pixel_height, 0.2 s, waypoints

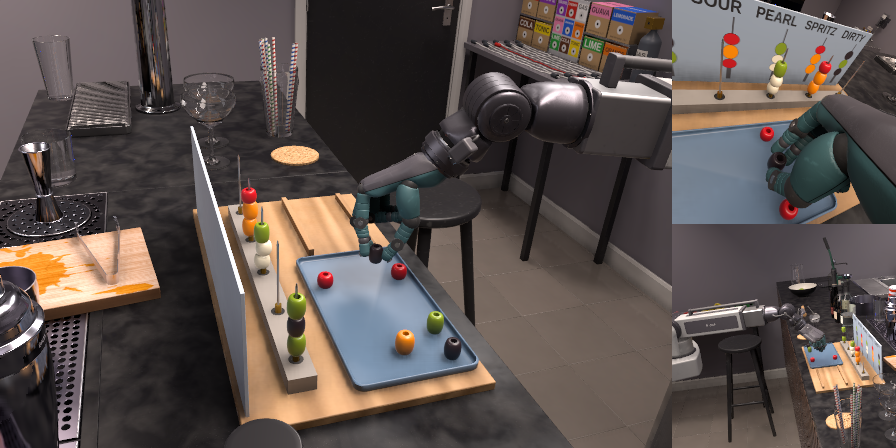R 69 396 682, -12 96 -27, -92 0 39, 12, tips 15 33 122, 23 62 122, 6 59 123, -9 30 73, -17 30 63. Base. Camera 471, 2 47 88, 100 -4 0

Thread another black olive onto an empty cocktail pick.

R351223092500500500488t500505498i500498500m499497498r500499496l500500500 B500500500
